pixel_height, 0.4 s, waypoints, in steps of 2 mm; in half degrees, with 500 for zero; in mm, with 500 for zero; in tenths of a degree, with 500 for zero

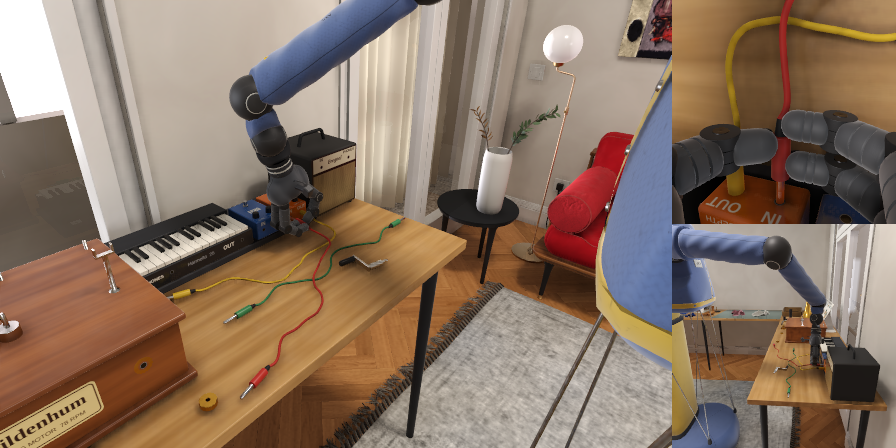R -81 536 979, 24 94 24, -68 34 -65, 3, tips 0 -16 159, 15 8 161, -15 12 160. Base. Camera 1355, 0 48 88, 100 0 0

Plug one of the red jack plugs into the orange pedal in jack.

R297221410499497500497t500517488i500485490m500485492 B500500499
